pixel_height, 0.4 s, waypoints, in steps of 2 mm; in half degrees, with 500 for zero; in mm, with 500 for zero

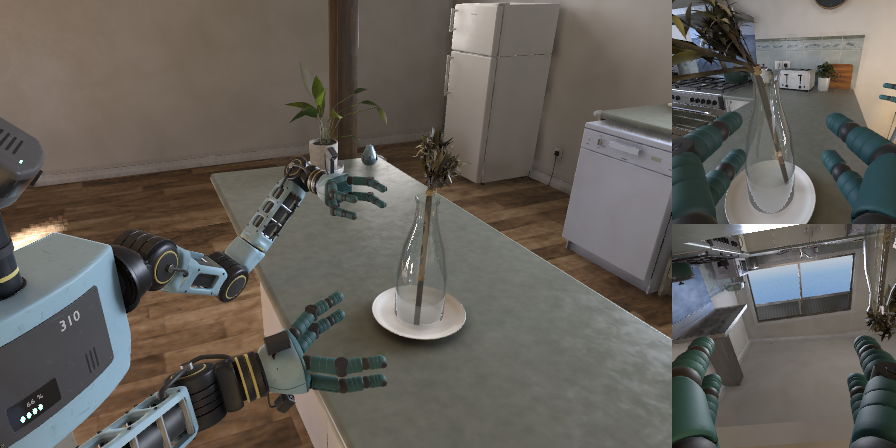R 24 435 553, 92 -12 38, -40 -13 91, 112, tips 19 -66 131, 19 66 131, -19 66 131, -19 -66 131. L 63 402 964, 67 1 -74, -74 1 -67, 68, tips 19 42 131, 19 -42 131, -19 -42 131, -19 42 131. Camera 1542, 0 43 90, 100 0 0

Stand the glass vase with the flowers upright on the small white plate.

done
